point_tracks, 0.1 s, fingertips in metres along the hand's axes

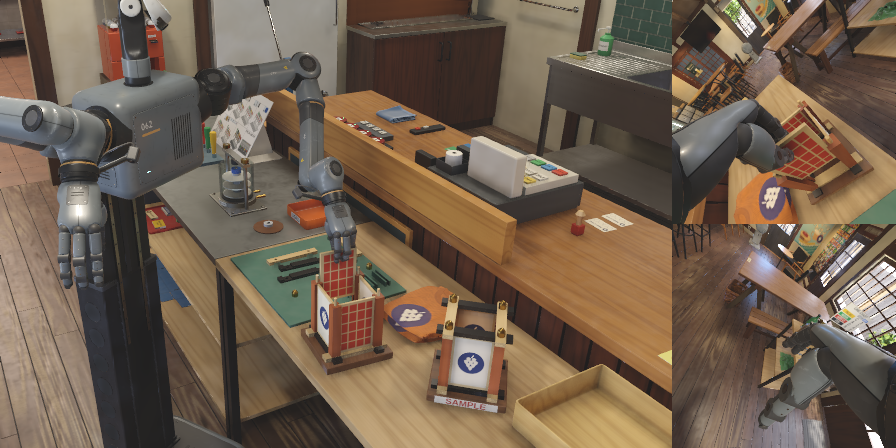R -406 64 1187, -2 90 44, 17 44 -88, 96, tips 17 -13 122, 29 106 123, 6 107 125, -18 107 121. L 5 83 1842, 3 91 42, -37 -38 84, 0, tips 17 -38 123, 24 -55 125, 6 -55 124, -14 -43 56. Base. Camera 1149, 2 -89 -45
0: (84.6, 196.0, 1.134)
1: (98.7, 244.9, 1.238)
2: (89.6, 278.5, 1.135)
3 thumb: (0.017, -0.013, 0.122)
4 index: (0.029, 0.106, 0.123)
5 middle: (0.006, 0.107, 0.125)
6 ring: (-0.018, 0.107, 0.121)
10: (335.8, 213.1, 1.791)
11: (335.5, 253.2, 1.851)
12: (338.5, 256.5, 1.833)
13 thumb: (0.017, -0.038, 0.123)
14 index: (0.024, -0.055, 0.125)
15 middle: (0.006, -0.055, 0.124)
16 ring: (-0.014, -0.043, 0.056)
base: (0.000, 0.000, 0.000)

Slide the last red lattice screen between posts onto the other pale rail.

0: (84.9, 195.9, 1.134)
1: (98.9, 244.8, 1.238)
2: (89.8, 278.4, 1.136)
10: (335.6, 229.0, 1.813)
11: (335.4, 268.2, 1.872)
12: (338.2, 271.5, 1.855)
13 thumb: (0.020, -0.058, 0.115)
14 index: (0.023, -0.042, 0.119)
15 middle: (0.006, -0.047, 0.120)
